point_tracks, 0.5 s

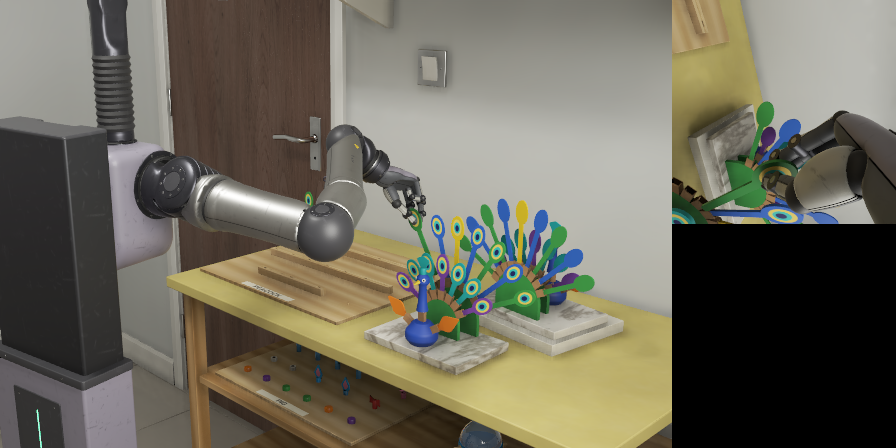R 149 -10 1681, 42 90 -6, 68 -27 68, 0, tips 12 34 103, 20 42 105, 5 44 105, -9 35 47. Base. Camera 660, -1 -96 -27
0: (386.6, 160.9, 1.688)
1: (410.4, 219.3, 1.674)
2: (417.0, 216.5, 1.687)
3: (0.012, 0.034, 0.103)
4: (0.020, 0.042, 0.105)
5: (0.005, 0.044, 0.105)
6: (-0.009, 0.035, 0.047)
base: (0.000, 0.000, 0.000)

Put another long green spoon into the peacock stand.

0: (385.0, 163.5, 1.687)
1: (410.9, 221.3, 1.676)
2: (417.7, 217.7, 1.689)
3: (0.018, 0.068, 0.080)
4: (0.014, 0.023, 0.095)
5: (0.004, 0.026, 0.094)
6: (-0.009, 0.036, 0.047)
